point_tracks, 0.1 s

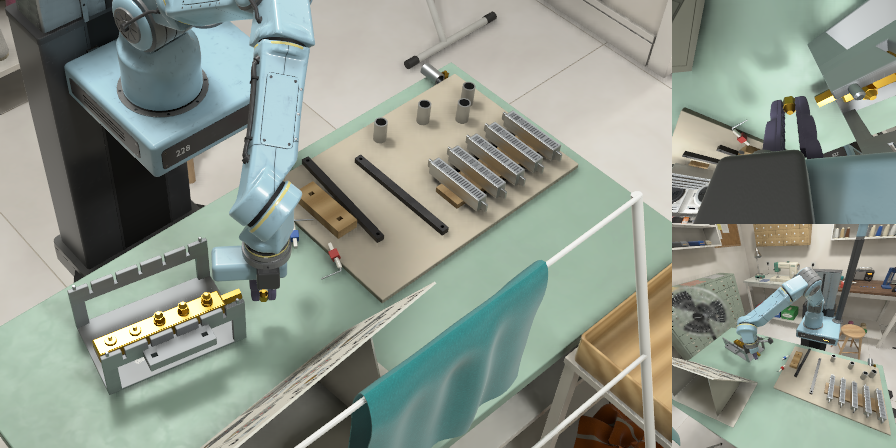R -100 99 1643, -3 66 75, -100 5 -9, 12. Camera 1369, 3 -66 -75
0: (265.5, 237.5, 1.553)
1: (277.5, 289.8, 1.645)
2: (255.8, 291.0, 1.642)

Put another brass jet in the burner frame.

0: (233.0, 239.3, 1.539)
1: (242.2, 290.0, 1.633)
2: (229.9, 295.2, 1.626)
